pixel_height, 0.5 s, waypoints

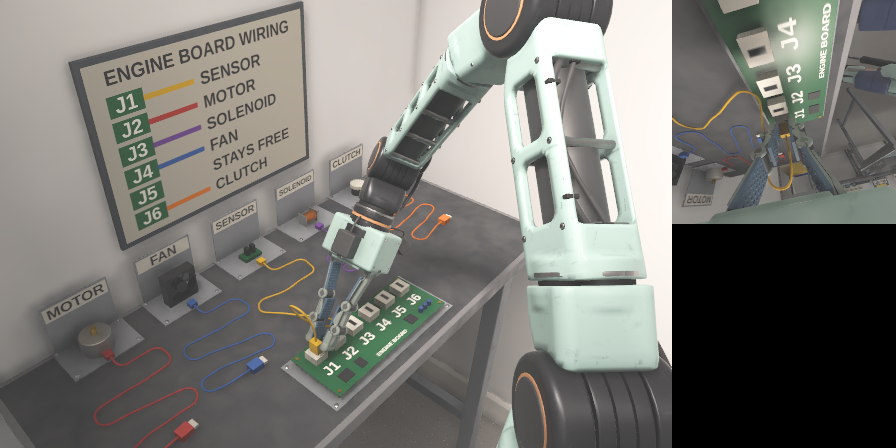R -22 640 622, -38 81 -44, 75 -1 -66, 17. Camera 694, 0 57 82, 100 1 0

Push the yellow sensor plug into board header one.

R323331057500500500523
